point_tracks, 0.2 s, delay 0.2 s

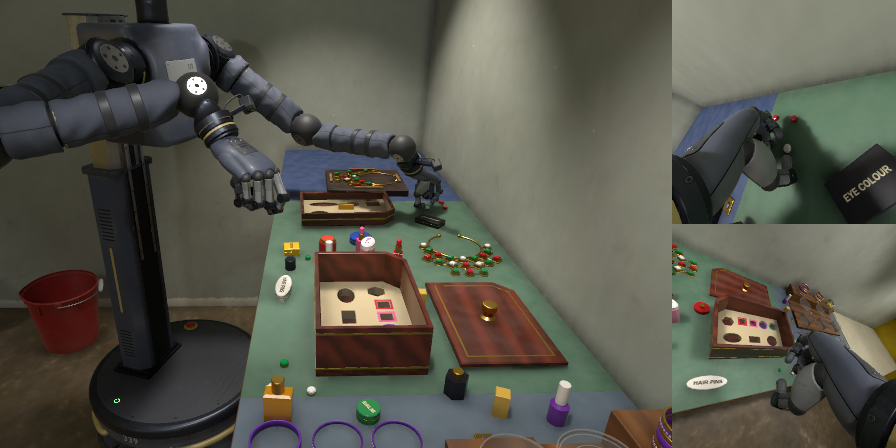R -128 -15 814, 2 93 36, 85 17 -49, 16, tips 17 25 106, 17 68 108, 6 44 74, -10 40 66, -21 39 60. L 269 -50 1413, 1 91 42, -75 29 -59, 16, tips 17 -25 106, 17 -69 108, 6 -44 74, -10 -41 66, -21 -39 60. Base. Camera 1290, 2 -92 -39
0: (253.9, 143.9, 0.771)
1: (251.6, 212.2, 0.823)
2: (267.8, 215.7, 0.805)
3: (0.017, 0.025, 0.106)
4: (0.017, 0.068, 0.108)
5: (0.006, 0.044, 0.074)
6: (-0.010, 0.040, 0.066)
7: (-0.021, 0.039, 0.060)
10: (429.0, 167.0, 1.362)
11: (422.1, 207.5, 1.402)
12: (430.0, 204.3, 1.423)
13: (0.017, -0.025, 0.106)
14: (0.017, -0.069, 0.108)
15: (0.006, -0.044, 0.074)
16: (-0.010, -0.041, 0.066)
17: (-0.021, -0.039, 0.060)
base: (0.000, 0.000, 0.000)

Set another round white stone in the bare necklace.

0: (253.9, 143.9, 0.771)
1: (251.6, 212.2, 0.823)
2: (267.9, 215.6, 0.805)
4: (0.017, 0.068, 0.107)
5: (0.006, 0.043, 0.074)
7: (-0.021, 0.039, 0.059)
10: (429.0, 171.2, 1.370)
11: (422.9, 211.1, 1.412)
12: (429.1, 208.3, 1.430)
13: (0.018, -0.029, 0.106)
14: (0.018, -0.064, 0.108)
17: (-0.021, -0.039, 0.059)
